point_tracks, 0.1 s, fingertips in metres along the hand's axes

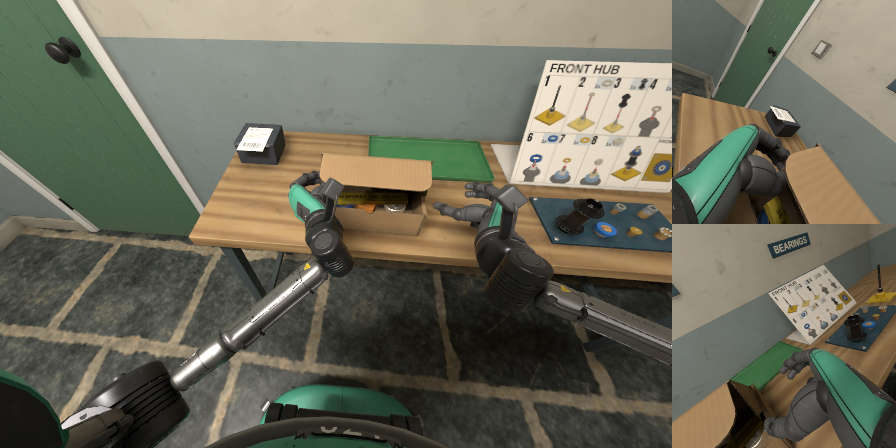R 237 -50 500, -39 -34 86, 88 -41 24, 65, tips 15 7 124, 24 87 125, 6 86 125, -10 40 65, -22 39 59. L -32 -100 564, 35 -55 76, 93 28 -23, 0, tips 15 -39 124, 23 -53 125, 7 -53 126, -10 -43 56, -22 -42 51. Base. Head 5 45. Camera 507, -1 -62 -79
0: (515.6, 216.8, 0.397)
1: (438.2, 205.9, 0.490)
2: (471.2, 189.4, 0.510)
3 thumb: (0.015, 0.007, 0.124)
4 index: (0.024, 0.087, 0.125)
5 middle: (0.006, 0.086, 0.125)
6 ring: (-0.010, 0.040, 0.065)
7 little: (-0.022, 0.039, 0.059)
10: (295.2, 204.8, 0.473)
11: (324.7, 179.3, 0.562)
12: (316.5, 177.1, 0.566)
13 thumb: (0.015, -0.039, 0.124)
14 index: (0.023, -0.053, 0.125)
15 middle: (0.007, -0.053, 0.126)
16 ring: (-0.010, -0.043, 0.056)
17 little: (-0.022, -0.042, 0.051)
base: (0.000, 0.000, 0.000)
head: (0.079, 0.781)

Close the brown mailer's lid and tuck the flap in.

0: (522.6, 196.0, 0.388)
1: (442.6, 199.4, 0.486)
2: (474.4, 179.1, 0.506)
3 thumb: (0.015, 0.006, 0.124)
4 index: (0.024, 0.088, 0.125)
5 middle: (0.006, 0.087, 0.125)
6 ring: (-0.010, 0.041, 0.066)
7 little: (-0.021, 0.039, 0.059)
10: (295.8, 205.0, 0.474)
11: (325.3, 179.9, 0.563)
12: (317.1, 177.8, 0.568)
13 thumb: (0.016, -0.056, 0.118)
14 index: (0.021, -0.045, 0.121)
15 middle: (0.005, -0.045, 0.122)
17 little: (-0.021, -0.042, 0.051)
head: (0.079, 0.780)
